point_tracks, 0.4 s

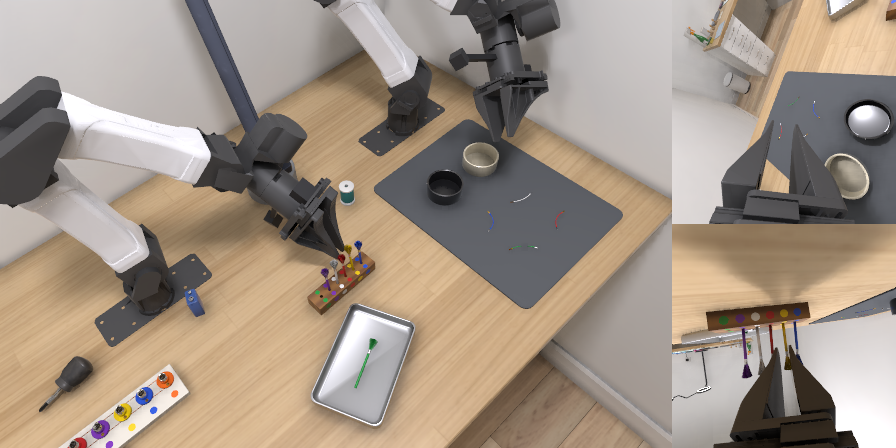R 0 42 842, 79 61 7, 50 -71 50, 14. L 272 -149 847, 19 98 -5, -52 14 84, 26. Camera 761, -8 -60 -80
0: (276.2, 203.8, 0.834)
1: (329.7, 256.7, 0.834)
2: (340.2, 241.6, 0.850)
10: (486.0, 60.8, 0.852)
11: (490.1, 135.7, 0.867)
12: (512.6, 127.4, 0.827)

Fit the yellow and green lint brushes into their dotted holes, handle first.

0: (268.1, 183.0, 0.800)
1: (324.1, 237.8, 0.800)
2: (335.0, 222.4, 0.817)
10: (499.0, 74.2, 0.812)
11: (496.1, 152.3, 0.842)
12: (509.8, 149.7, 0.796)
